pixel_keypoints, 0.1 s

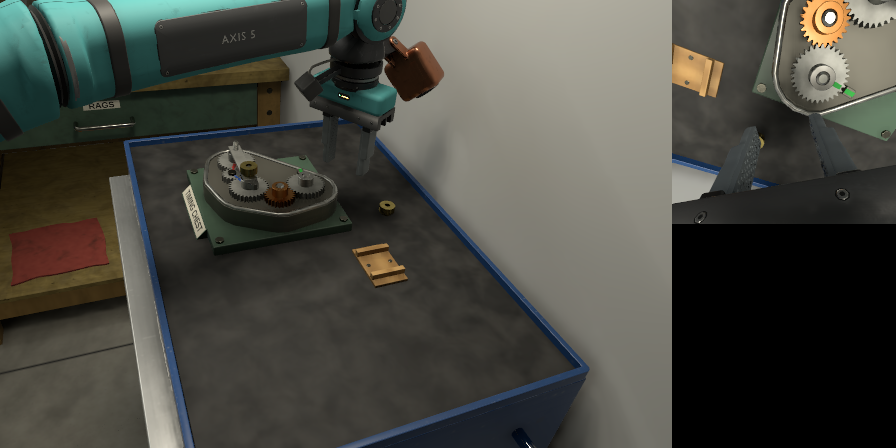R 15 -95 811, -9 80 59, -83 -39 40, 48. Camera 1467, 8 -80 -60

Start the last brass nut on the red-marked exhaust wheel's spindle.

R548301521559416537515410502
